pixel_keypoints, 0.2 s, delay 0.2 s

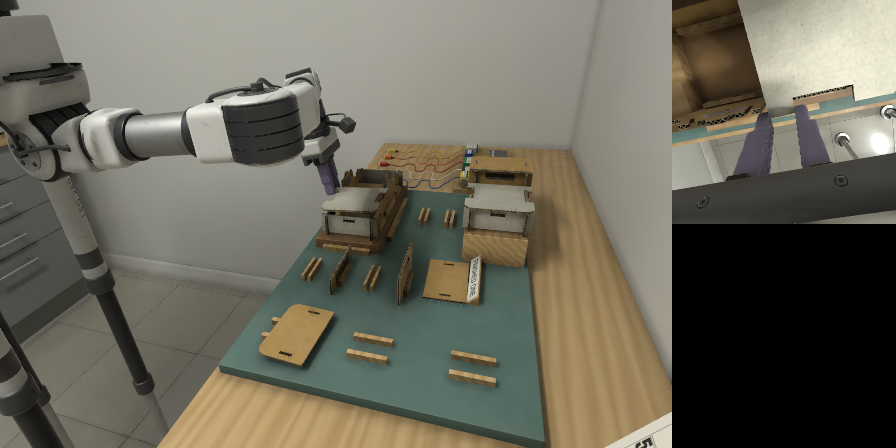R -8 -84 952, 27 88 39, -32 46 -83, 22. Base. Camera 481, -7 -88 -47

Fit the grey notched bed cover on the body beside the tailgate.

R479374508499445502493453508 B500500500
